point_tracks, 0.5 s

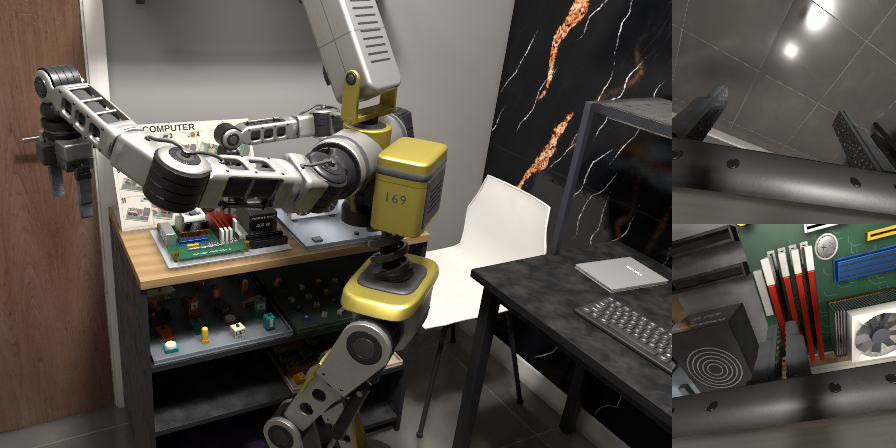R -298 -42 1744, -7 91 42, -89 13 -44, 6. L -478 -44 1137, -7 91 41, 69 35 -64, 110. Base. Camera 798, 7 -91 -41
0: (227.3, 166.9, 1.694)
1: (231.9, 207.1, 1.750)
2: (222.8, 208.3, 1.738)
10: (63.6, 134.7, 1.087)
11: (86.3, 210.9, 1.096)
12: (55.9, 187.7, 1.178)
base: (0.000, 0.000, 0.000)

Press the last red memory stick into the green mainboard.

0: (227.2, 168.2, 1.696)
1: (231.8, 208.5, 1.751)
2: (222.6, 209.6, 1.740)
